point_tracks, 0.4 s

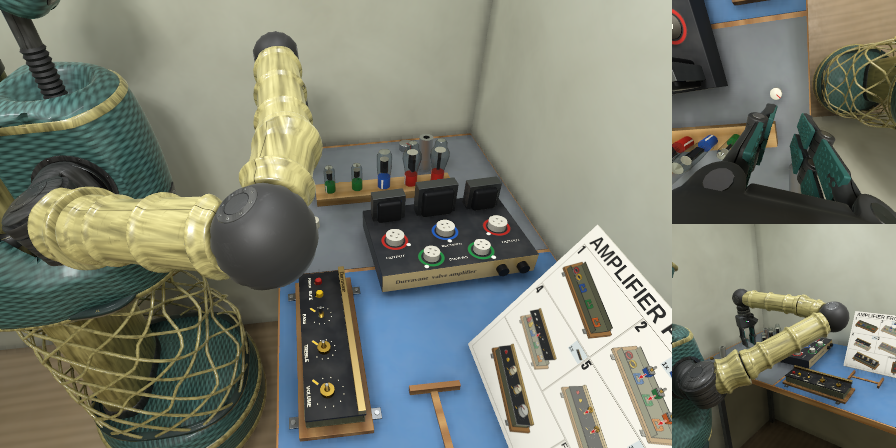R -89 -140 968, 10 77 63, -95 -11 29, 30. Base. Camera 685, -5 -76 -64
0: (285.5, 109.9, 0.892)
1: (305.3, 161.0, 0.960)
2: (284.5, 159.4, 0.975)
base: (0.000, 0.000, 0.000)

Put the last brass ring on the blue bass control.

0: (282.0, 90.6, 0.953)
1: (301.1, 134.6, 1.041)
2: (282.0, 141.5, 1.027)
